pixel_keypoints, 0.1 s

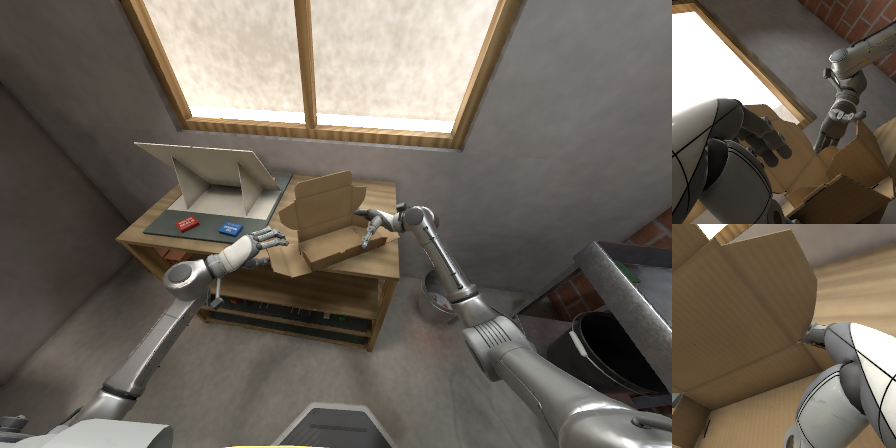R 58 23 773, -86 50 11, -21 -55 81, 104, tips 6 -35 118, 25 133 120, 7 133 122, -11 136 115. L -180 81 673, 56 6 82, -57 75 34, 64, tips 12 -11 134, 25 -90 136, 6 -91 135, -12 -91 132. Base. Head 3 45. Camera 1395, 0 -71 -71

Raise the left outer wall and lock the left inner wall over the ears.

R546485504520528506511496503t500504503i500497501m500498501r500499500 L403541501434551499445526503t500499500i500500500m500499500r500500500 B500500500
